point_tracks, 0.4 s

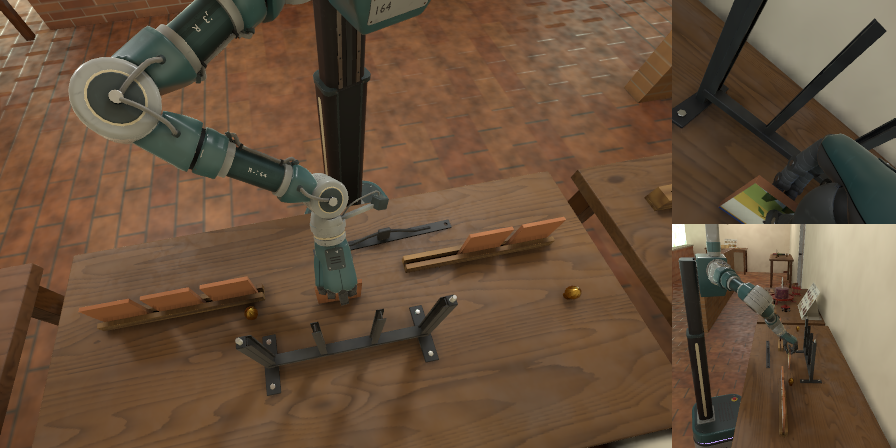R 17 132 718, 3 50 87, 19 85 -49, 8, tips 15 34 125, 24 57 126, 6 57 125, -10 40 66, -21 39 60. Base. Camera 775, -3 -50 -87
0: (342.8, 263.0, 0.614)
1: (341.9, 279.5, 0.724)
2: (344.5, 291.7, 0.711)
3: (0.015, 0.034, 0.125)
4: (0.024, 0.057, 0.126)
5: (0.006, 0.057, 0.125)
6: (-0.010, 0.040, 0.066)
7: (-0.021, 0.039, 0.060)
base: (0.000, 0.000, 0.000)

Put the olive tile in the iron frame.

0: (342.9, 263.0, 0.614)
1: (342.3, 281.2, 0.723)
2: (344.2, 290.0, 0.713)
3: (0.016, 0.046, 0.121)
4: (0.023, 0.050, 0.124)
5: (0.007, 0.051, 0.125)
6: (-0.010, 0.040, 0.064)
7: (-0.021, 0.039, 0.058)
